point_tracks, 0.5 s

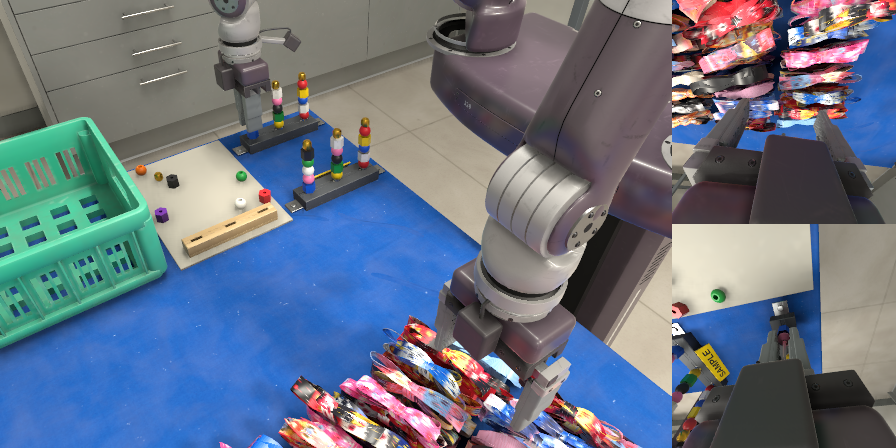R -153 -186 948, 1 74 68, -56 -56 61, 17. L 146 146 517, 0 73 68, -56 -56 61, 94. Base. Camera 566, 0 -73 -68
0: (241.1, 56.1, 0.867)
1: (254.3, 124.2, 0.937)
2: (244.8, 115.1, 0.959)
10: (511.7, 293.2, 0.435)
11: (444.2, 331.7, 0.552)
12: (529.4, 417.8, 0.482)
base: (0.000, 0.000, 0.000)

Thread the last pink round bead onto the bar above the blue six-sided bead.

0: (242.4, 57.7, 0.868)
1: (256.8, 127.5, 0.934)
2: (243.5, 114.5, 0.966)
10: (512.3, 293.2, 0.435)
11: (444.6, 331.7, 0.552)
12: (529.9, 417.9, 0.482)
